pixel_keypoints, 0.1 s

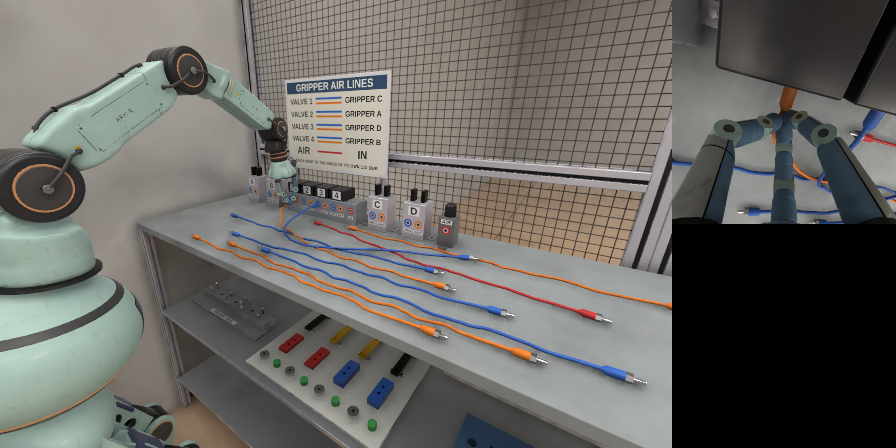R -173 -83 1140, 14 91 40, 62 23 -75, 0, tips 0 -10 145, 8 1 150, -1 0 146. Base. Camera 366, -2 -94 -34

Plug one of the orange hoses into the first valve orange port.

R444416496446463510455467483t500524483i460480462m531482469 B500500500
